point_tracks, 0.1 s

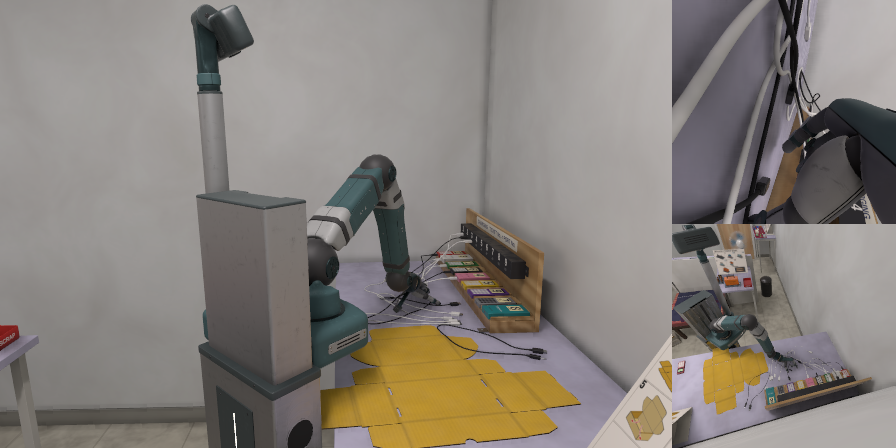R 324 246 1565, 80 50 33, -20 -31 93, 48, tips 14 4 124, 15 90 125, 7 43 75. Base. Camera 580, -3 -98 -20
0: (403.8, 279.5, 1.525)
1: (434.4, 300.1, 1.534)
2: (426.6, 291.1, 1.597)
3: (0.014, 0.004, 0.124)
4: (0.015, 0.090, 0.125)
5: (0.007, 0.043, 0.075)
base: (0.000, 0.000, 0.000)

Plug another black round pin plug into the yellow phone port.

0: (404.0, 279.3, 1.525)
1: (434.4, 300.0, 1.534)
2: (427.0, 291.5, 1.594)
3: (0.016, 0.007, 0.121)
4: (0.015, 0.084, 0.116)
